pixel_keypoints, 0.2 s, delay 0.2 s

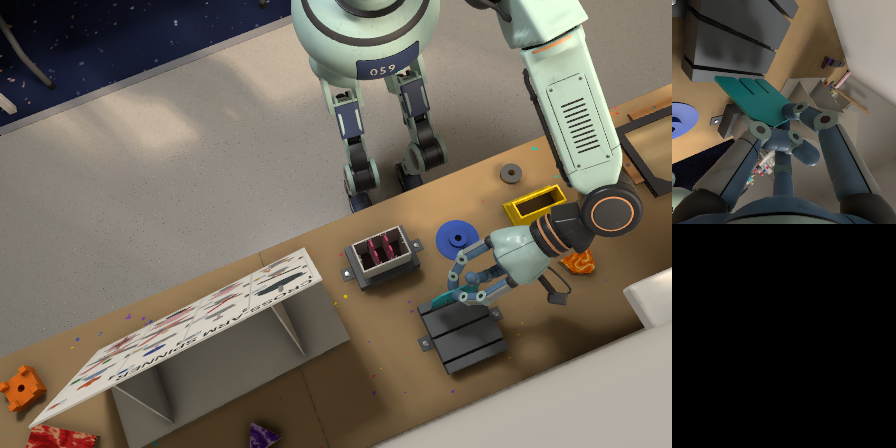R 193 102 844, -68 52 52, -63 -6 -77, 12, tips 0 28 101, 7 2 146, -7 2 146. Base. Camera 955, -10 -36 -93

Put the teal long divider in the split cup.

R658485450597547455586547453t500500500i487500494m514496492 B500500500
